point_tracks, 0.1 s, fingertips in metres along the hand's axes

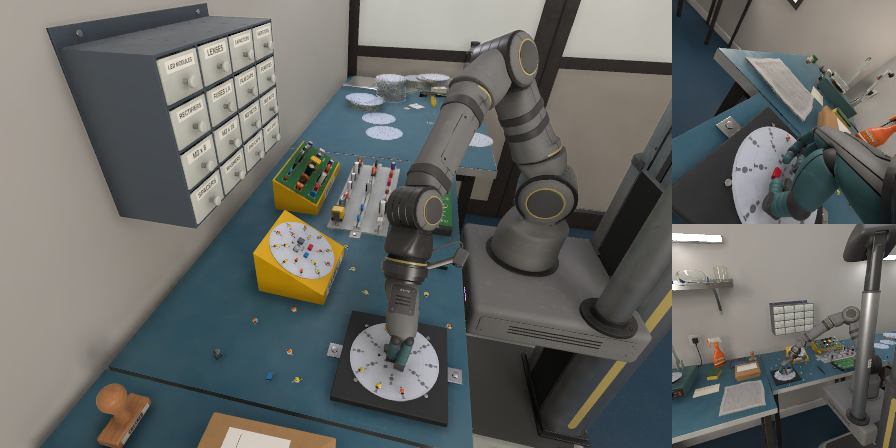R 94 193 546, -1 81 58, -27 56 -79, 12, tips 14 22 90, 15 57 92, 6 36 61. Base. Camera 488, 1 -82 -58
0: (408.5, 296.4, 0.477)
1: (399.9, 344.1, 0.559)
2: (397.1, 362.2, 0.534)
3 thumb: (0.014, 0.022, 0.090)
4 index: (0.015, 0.057, 0.092)
5 middle: (0.006, 0.036, 0.061)
base: (0.000, 0.000, 0.000)

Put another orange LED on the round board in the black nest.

0: (408.6, 294.7, 0.476)
1: (400.0, 342.8, 0.558)
2: (397.2, 360.6, 0.533)
3 thumb: (0.014, 0.022, 0.091)
4 index: (0.014, 0.057, 0.092)
